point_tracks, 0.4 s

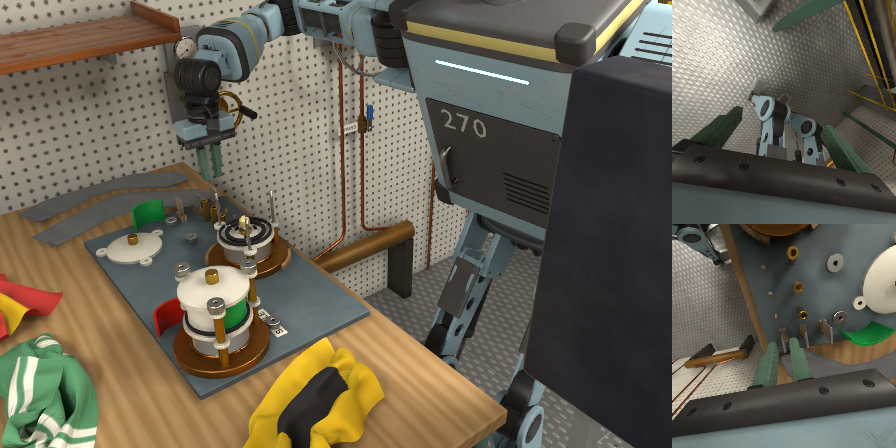R -265 -110 1343, 3 86 51, -80 32 -50, 17. L 389 254 1082, -24 75 62, -88 -43 18, 110. Base. Camera 1487, -3 -86 -51
0: (202.8, 117.9, 1.283)
1: (218.3, 168.7, 1.353)
2: (202.6, 173.7, 1.334)
10: (596.3, 325.5, 1.008)
11: (526.2, 353.1, 1.094)
12: (598.1, 388.8, 1.071)
base: (0.000, 0.000, 0.000)

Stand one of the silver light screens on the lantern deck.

0: (202.5, 125.0, 1.307)
1: (217.5, 174.6, 1.377)
2: (202.1, 179.5, 1.358)
10: (596.2, 325.5, 1.008)
11: (526.1, 353.1, 1.094)
12: (598.0, 388.9, 1.071)
